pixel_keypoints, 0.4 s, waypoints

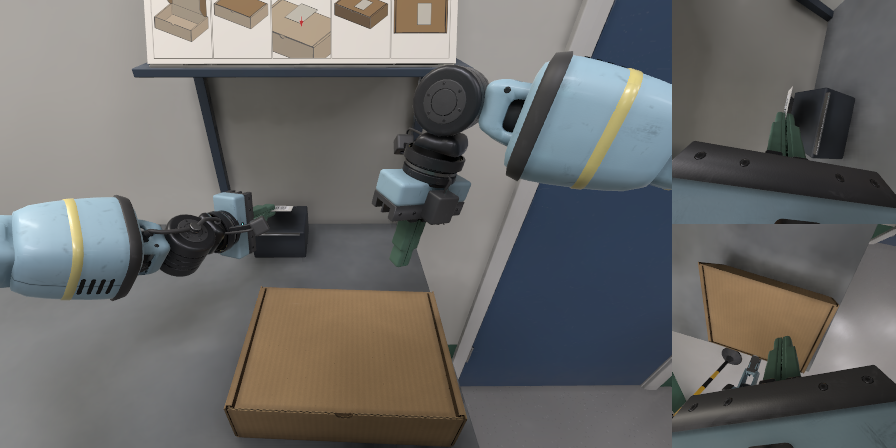R 90 44 458, -18 86 49, 88 -8 46, 0. L -138 -27 666, 42 -29 86, 0 95 31, 0. Base. Head 0 36. Camera 511, 0 -81 -59

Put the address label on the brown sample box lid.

R590427500556547497570544502 L388496478431479482430460478 B500500500
